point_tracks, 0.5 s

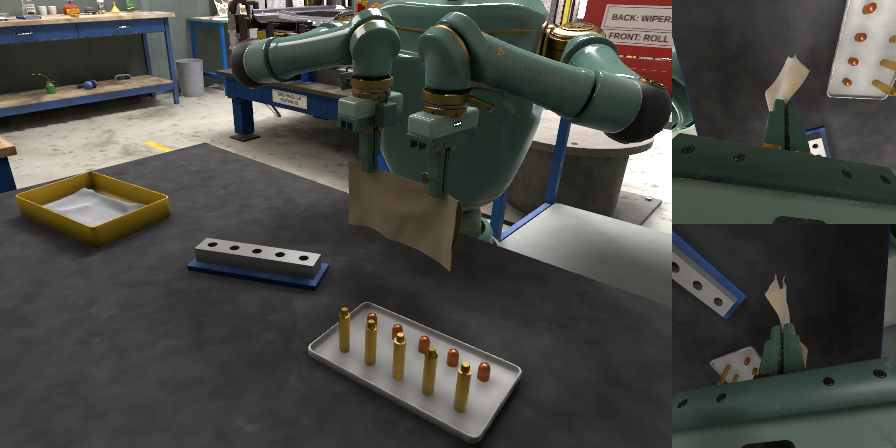R 59 -105 896, 0 90 44, 75 -29 60, 2. L 159 -56 792, 0 90 44, -75 29 -60, 2. Base. Camera 486, 0 -90 -44
0: (370.3, 95.0, 0.844)
1: (363.9, 165.1, 0.889)
2: (372.8, 162.3, 0.903)
10: (443.7, 110.6, 0.740)
11: (432.0, 189.0, 0.786)
12: (441.0, 185.4, 0.799)
base: (0.000, 0.000, 0.000)

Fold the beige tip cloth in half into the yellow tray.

0: (369.9, 94.9, 0.844)
1: (363.5, 165.0, 0.890)
2: (372.6, 162.1, 0.903)
10: (443.4, 110.4, 0.740)
11: (431.7, 188.8, 0.786)
12: (440.9, 185.2, 0.799)
base: (-0.019, -0.137, -0.089)
